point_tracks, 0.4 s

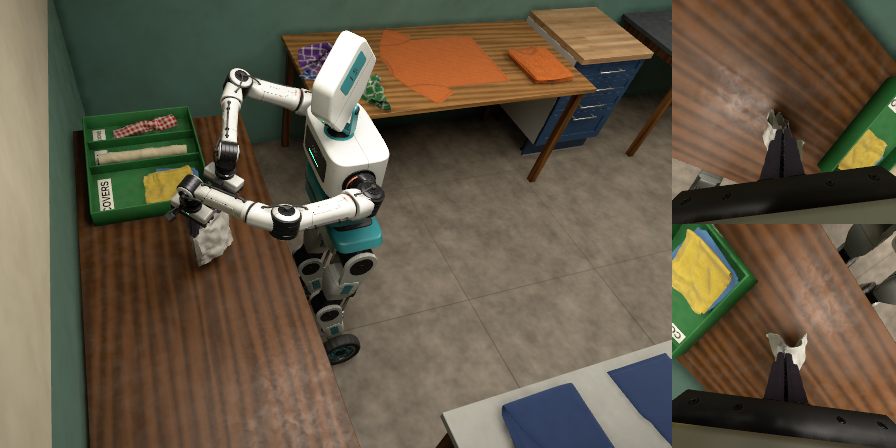R -411 -56 1850, -28 66 70, 86 49 -13, 2. L -472 28 1764, -18 52 84, -86 -50 12, 3. Base. Camera 1606, 12 -66 -74
0: (221.8, 182.5, 1.766)
1: (214.7, 205.5, 1.851)
2: (219.9, 208.6, 1.849)
10: (191.5, 212.0, 1.664)
11: (190.3, 229.6, 1.765)
12: (195.9, 233.0, 1.763)
base: (0.000, 0.000, 0.000)

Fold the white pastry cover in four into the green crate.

0: (216.3, 173.8, 1.753)
1: (205.9, 196.8, 1.832)
2: (211.2, 199.4, 1.834)
10: (194.2, 206.9, 1.644)
11: (187.9, 223.8, 1.742)
12: (193.5, 226.4, 1.744)
